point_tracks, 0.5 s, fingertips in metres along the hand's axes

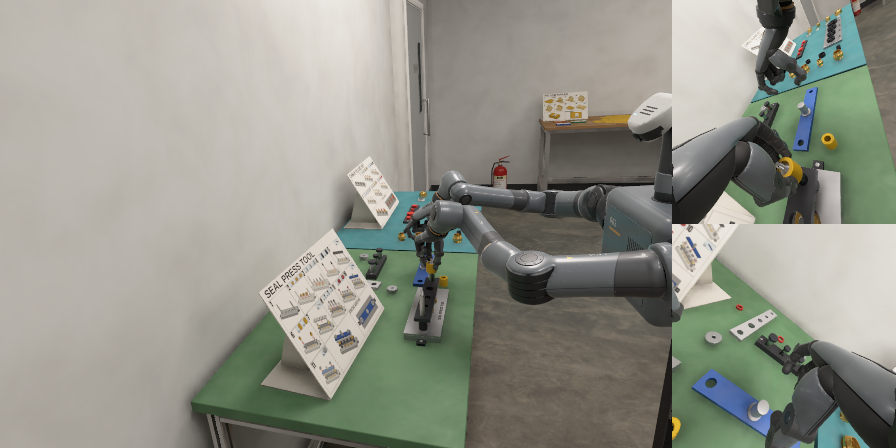R 311 50 1563, 10 94 33, -94 -2 34, 34, tips 17 12 111, 27 80 113, 6 44 75, -13 40 66. L 300 122 1377, 10 94 33, 36 27 -89, 23, tips 17 -28 123, 25 -68 125, 6 -67 124, -14 -43 56. Base. Camera 721, -10 -94 -33
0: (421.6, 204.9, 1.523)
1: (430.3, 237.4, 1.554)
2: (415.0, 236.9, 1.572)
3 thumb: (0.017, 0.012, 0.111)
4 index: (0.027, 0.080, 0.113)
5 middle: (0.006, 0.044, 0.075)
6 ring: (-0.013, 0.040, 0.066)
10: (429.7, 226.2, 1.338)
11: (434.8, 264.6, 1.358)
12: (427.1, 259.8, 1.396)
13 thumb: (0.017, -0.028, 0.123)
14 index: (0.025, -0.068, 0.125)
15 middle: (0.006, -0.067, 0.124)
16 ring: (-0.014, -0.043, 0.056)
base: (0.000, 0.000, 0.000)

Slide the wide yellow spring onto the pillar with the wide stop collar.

0: (421.6, 204.9, 1.523)
1: (430.4, 237.4, 1.554)
2: (415.0, 236.9, 1.572)
4 index: (0.027, 0.081, 0.113)
10: (429.9, 235.7, 1.348)
11: (433.6, 272.8, 1.375)
12: (428.7, 269.5, 1.400)
13 thumb: (0.019, -0.046, 0.118)
14 index: (0.024, -0.059, 0.122)
15 middle: (0.006, -0.057, 0.121)
16 ring: (-0.013, -0.043, 0.056)
